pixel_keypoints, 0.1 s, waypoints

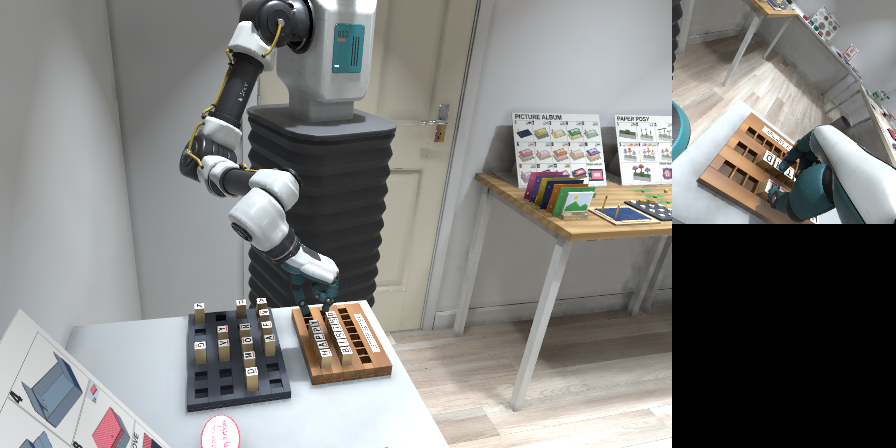R -38 155 902, -2 92 38, 97 -8 24, 12, tips 15 28 125, 15 66 126, 6 44 71, -10 41 64, -22 40 56. Base. Camera 578, 7 -91 -41

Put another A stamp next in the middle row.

R441552447436644449450641448t500499500i500499500m500500502r500500501l500500503 B500500500
